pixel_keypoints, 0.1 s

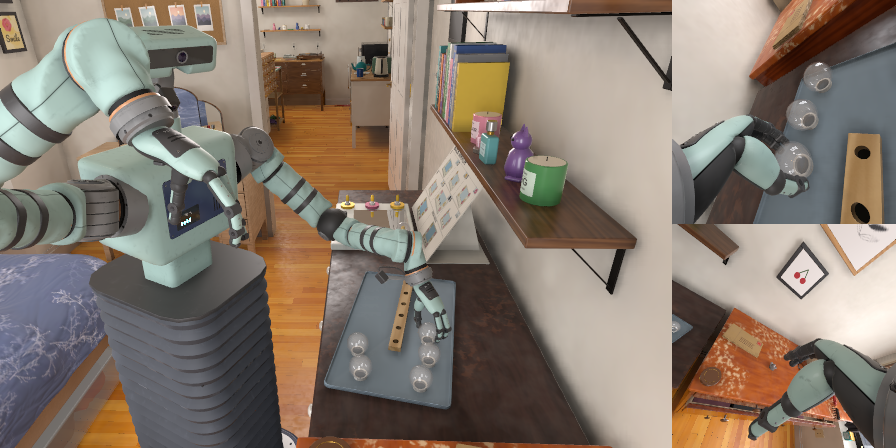R -149 1 512, 2 90 44, 88 19 -44, 81, tips 13 -10 103, 18 89 104, 3 90 105. L 215 246 1035, 2 90 44, -61 -33 72, 45, tips 13 -9 105, 18 -69 106, 4 -65 106. Base. Camera 713, -2 -90 -43

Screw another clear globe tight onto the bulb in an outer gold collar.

R353344500 L595592500582648498601667503t500501500i500507500m500500500
